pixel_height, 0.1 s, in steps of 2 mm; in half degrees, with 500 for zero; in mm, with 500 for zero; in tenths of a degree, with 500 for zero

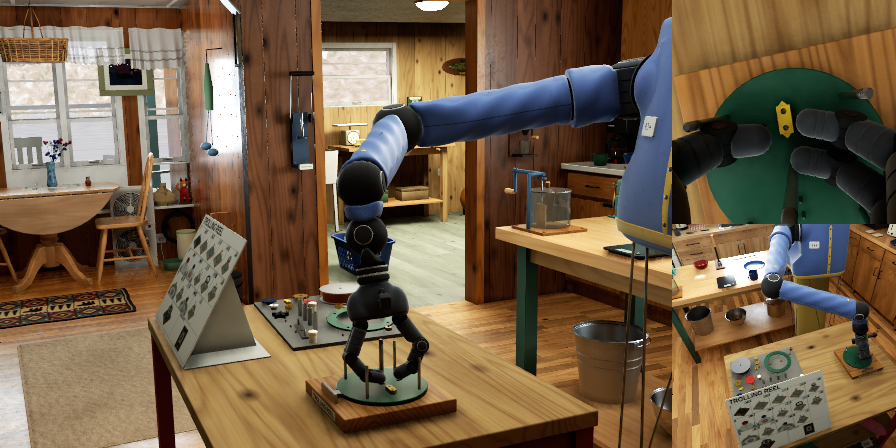R 82 502 1283, 13 96 -26, -99 10 -12, 16, tips 0 -21 159, 15 18 161, -15 16 159. Base. Camera 1396, 0 17 99, 100 3 0

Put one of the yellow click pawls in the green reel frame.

R388358467500500500501t500499500i500500500m500499500 B500500500
